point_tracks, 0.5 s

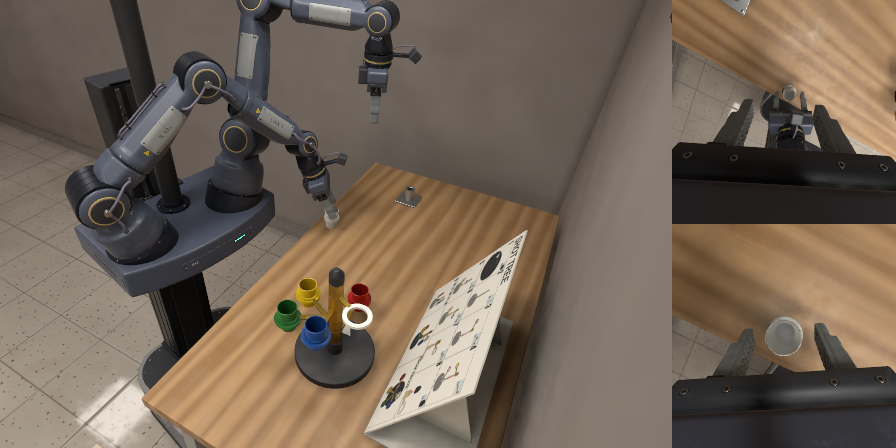R -12 -49 1283, 36 74 58, 1 61 -79, 64. L 97 -286 1123, -3 79 62, -6 61 -79, 64. Base. Camera 816, 2 -79 -61
0: (315.2, 173.5, 1.214)
1: (330.7, 198.0, 1.316)
2: (330.9, 214.9, 1.250)
10: (377.0, 64.2, 1.049)
11: (372.9, 118.4, 1.090)
12: (372.7, 104.9, 1.156)
base: (0.000, 0.000, 0.000)

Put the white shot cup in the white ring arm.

0: (315.3, 179.2, 1.225)
1: (330.8, 203.9, 1.324)
2: (330.9, 219.2, 1.264)
10: (377.1, 64.2, 1.049)
11: (373.0, 118.4, 1.090)
12: (372.8, 104.9, 1.156)
